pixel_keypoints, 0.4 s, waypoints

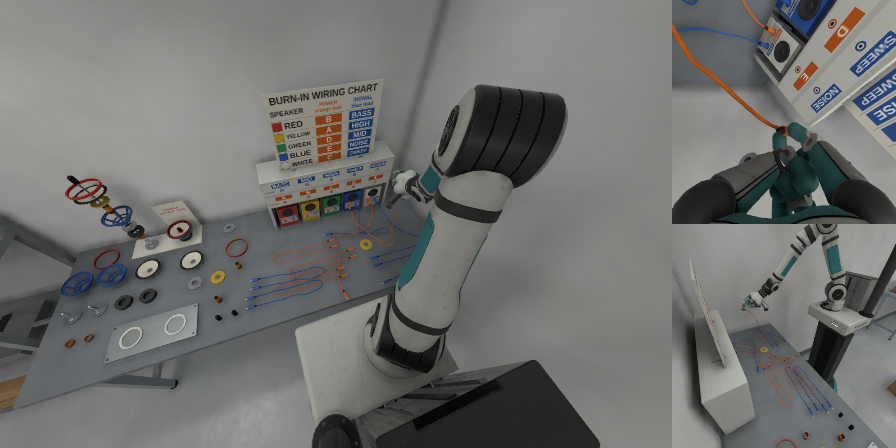R 253 -164 902, -6 -24 97, 15 -96 -23, 24, tips 0 36 65, -14 13 85, 10 5 141, -11 6 142, 15 3 79. Base. Camera 919, 0 -61 -80

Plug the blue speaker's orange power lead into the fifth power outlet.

R562446614549455597550445606t500496528i520484438m486496492r512498495l480502440 B500500500
